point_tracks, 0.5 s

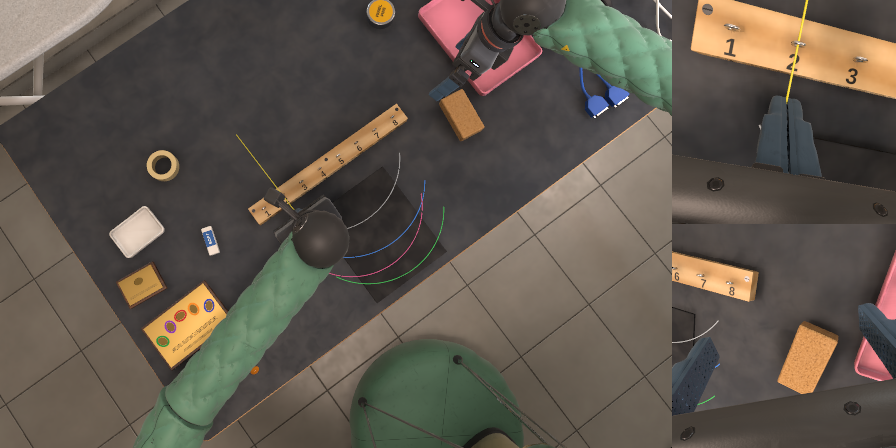R 205 -276 928, -35 18 92, 47 -81 34, 110. L -72 -16 1002, -23 -19 95, 80 -59 8, 0. Camera 1815, 1 -12 -99
0: (492.3, 33.3, 0.818)
1: (435.1, 94.7, 0.906)
2: (463.7, 42.7, 0.951)
10: (309.1, 227.0, 0.887)
11: (301.6, 211.6, 1.002)
12: (293.2, 217.7, 1.001)

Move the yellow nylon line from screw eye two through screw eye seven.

0: (492.3, 33.3, 0.818)
1: (435.1, 94.7, 0.906)
2: (463.7, 42.7, 0.950)
10: (305.5, 223.2, 0.886)
11: (299.0, 208.2, 1.002)
12: (290.5, 214.4, 1.000)
